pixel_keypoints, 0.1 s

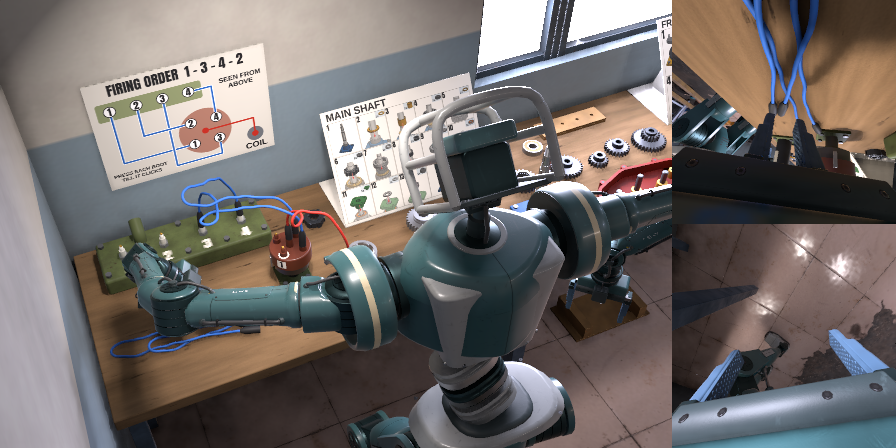R 621 206 1915, 4 71 70, 92 25 -30, 110. L -276 188 1797, 66 53 53, -2 -69 72, 25. Base. Camera 2211, -3 -71 -70

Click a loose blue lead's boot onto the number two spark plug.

R766577500 L342587504384613505381640503
